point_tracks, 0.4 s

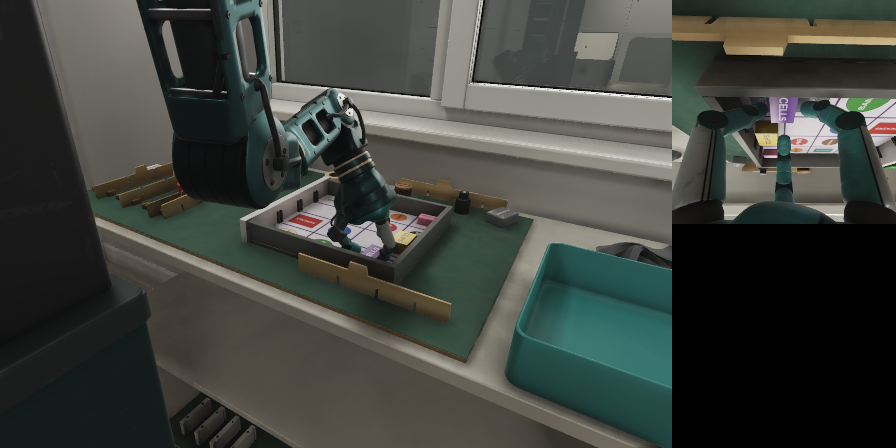R 67 35 749, 19 69 70, -51 -54 67, 46, tips 0 -31 153, 27 16 154, -27 16 152. Base. Camera 407, 1 -90 -43
0: (362.9, 193.1, 0.665)
1: (383.4, 253.9, 0.727)
2: (362.3, 232.4, 0.771)
3: (0.000, -0.031, 0.153)
4: (0.027, 0.016, 0.154)
5: (-0.027, 0.016, 0.152)
base: (0.000, 0.000, 0.000)

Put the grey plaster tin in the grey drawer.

0: (363.5, 169.8, 0.648)
1: (384.6, 234.2, 0.710)
2: (362.8, 213.2, 0.754)
4: (0.028, 0.017, 0.153)
